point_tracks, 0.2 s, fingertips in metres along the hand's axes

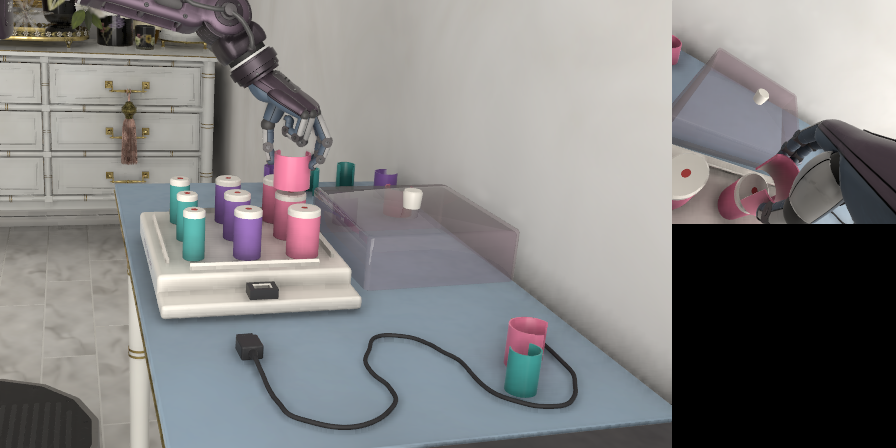R -57 -87 1163, -6 95 30, 99 9 -6, 42, tips 13 12 105, 20 66 105, 5 66 106, -8 35 47, -18 35 42. Base. Camera 418, 7 -95 -30
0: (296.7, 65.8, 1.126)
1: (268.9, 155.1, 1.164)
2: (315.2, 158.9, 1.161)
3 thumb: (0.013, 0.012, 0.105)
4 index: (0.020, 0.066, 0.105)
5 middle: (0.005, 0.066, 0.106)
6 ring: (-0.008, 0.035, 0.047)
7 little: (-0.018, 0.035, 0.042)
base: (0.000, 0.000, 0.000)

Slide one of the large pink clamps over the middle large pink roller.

0: (296.6, 68.6, 1.129)
1: (274.3, 158.1, 1.166)
2: (309.5, 161.0, 1.163)
3 thumb: (0.014, 0.030, 0.101)
4 index: (0.019, 0.057, 0.104)
5 middle: (0.005, 0.057, 0.104)
6 ring: (-0.008, 0.036, 0.046)
